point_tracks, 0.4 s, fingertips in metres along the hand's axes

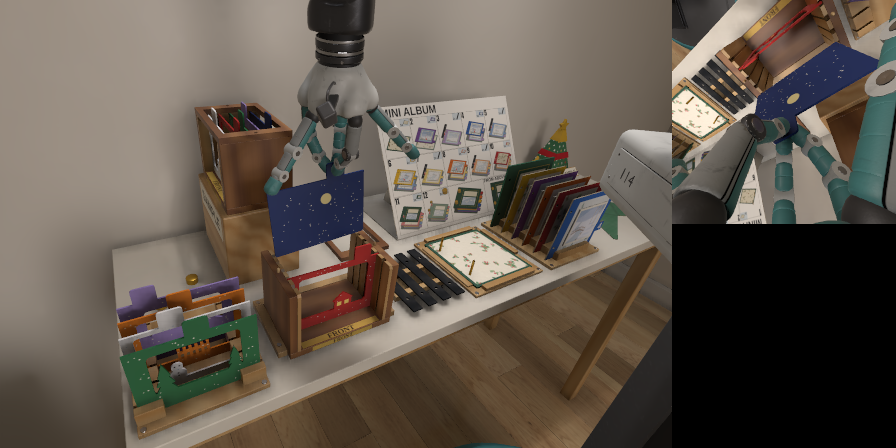R -1 -86 571, -3 79 61, -47 -55 69, 2, tips 0 -4 145, 113 -37 129, 6 10 146, -7 10 147, -113 -37 129. Camera 486, 5 -85 -52
0: (337.4, 83.3, 0.497)
1: (338.2, 168.6, 0.563)
2: (331.1, 161.9, 0.578)
3 thumb: (0.000, -0.004, 0.145)
4 index: (0.113, -0.037, 0.129)
5 middle: (0.006, 0.010, 0.146)
6 ring: (-0.007, 0.010, 0.147)
7 little: (-0.113, -0.037, 0.129)

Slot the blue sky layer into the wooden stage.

0: (341.8, 100.0, 0.511)
1: (338.2, 181.4, 0.576)
2: (332.0, 175.1, 0.590)
3 thumb: (0.000, 0.005, 0.139)
5 middle: (0.003, 0.003, 0.142)
6 ring: (-0.002, 0.003, 0.143)
